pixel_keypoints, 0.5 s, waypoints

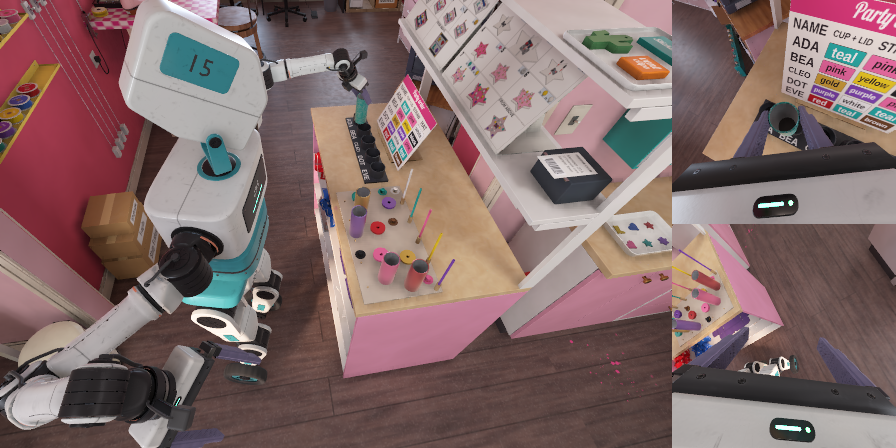R -186 314 615, 40 43 81, -42 87 -25, 128. L 119 -548 1464, 39 20 90, 67 61 -42, 53. Base. Camera 1878, 4 -60 -80

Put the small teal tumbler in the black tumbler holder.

R348753500 L517278539531306539521298534 B500500500
